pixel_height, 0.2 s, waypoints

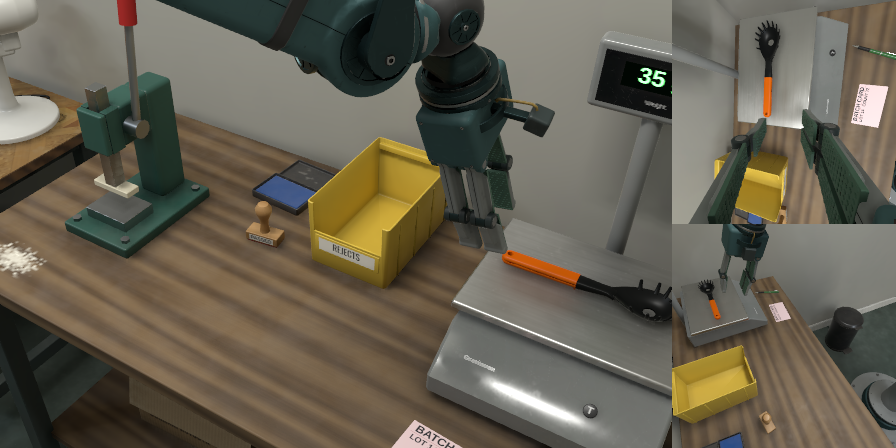R 199 575 767, 31 94 15, -47 29 -83, 60. Camera 825, 0 61 79, 100 0 0

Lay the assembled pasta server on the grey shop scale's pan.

R490213251500500500500
